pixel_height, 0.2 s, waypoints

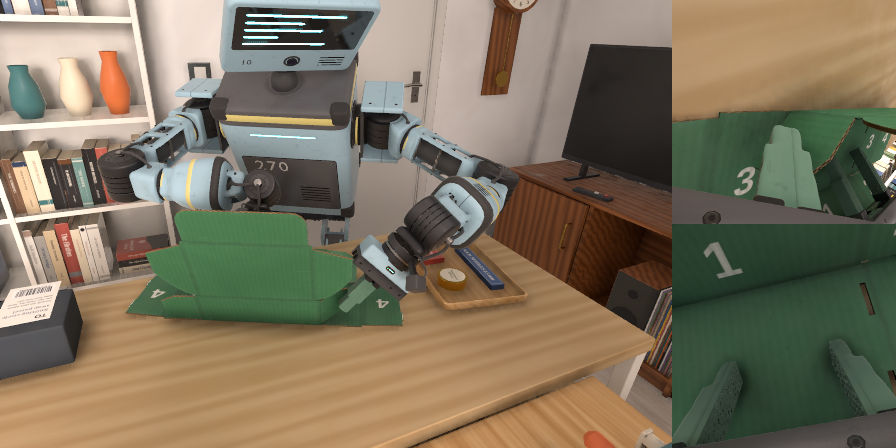R -154 476 691, -2 80 -60, -100 0 4, 69. L 26 449 612, -67 74 -6, -75 -66 3, 0. Base. Camera 494, 1 43 90, 100 -2 0

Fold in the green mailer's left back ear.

R255293007503499499501 L330301041499500495500 B500500499
